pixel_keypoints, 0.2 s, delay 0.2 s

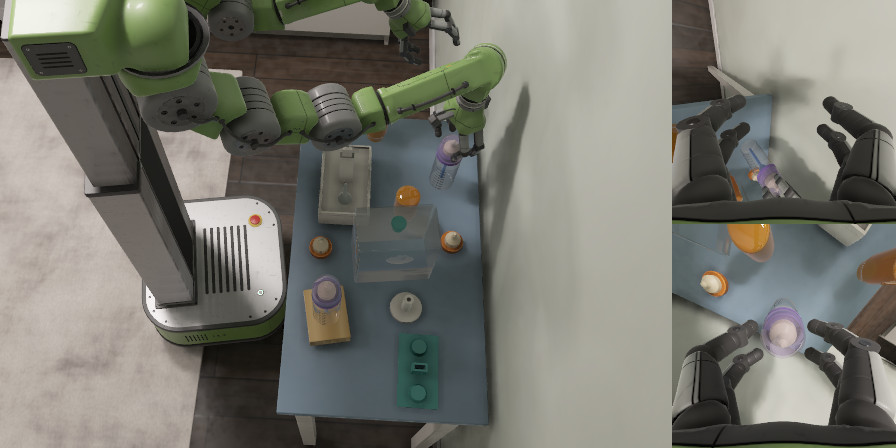R 263 -184 1440, -6 44 89, -45 -81 37, 54, tips 19 -36 146, 18 34 146, -18 33 145, -18 -34 145. L 232 -418 1508, 62 34 71, 78 -31 -54, 85, tips 19 51 146, 18 -50 147, -18 -50 147, -18 50 147. Base. Camera 1407, 1 -42 -91

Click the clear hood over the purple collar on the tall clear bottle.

R603325468616395468592341478t499485501i500516501m500517502r500484501 L570189500618216498577248501t500500500i500499500m500500500r500500500 B500500500
